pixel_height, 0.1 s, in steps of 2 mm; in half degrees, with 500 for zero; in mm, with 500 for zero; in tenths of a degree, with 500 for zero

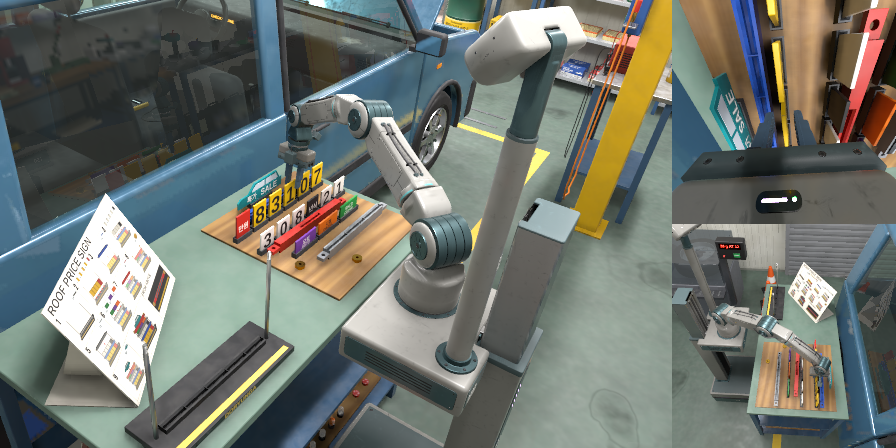R -50 973 1640, -7 99 -11, 84 0 -54, 28. Base. Camera 1905, 5 56 82, 100 -9 0

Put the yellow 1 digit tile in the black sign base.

R292182465500500500500 B500500500
